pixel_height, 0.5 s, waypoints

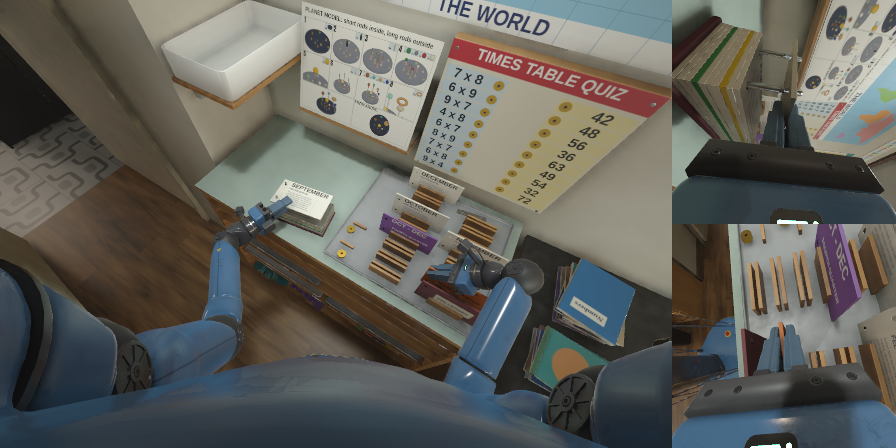R 276 731 290, -54 77 35, 54 0 84, 8. L -155 718 522, 76 -1 65, -1 -100 0, 8. Base. Camera 821, 0 85 52, 100 0 0

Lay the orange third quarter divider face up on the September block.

R437268128505500496492 L287204088500500500515 B500500500
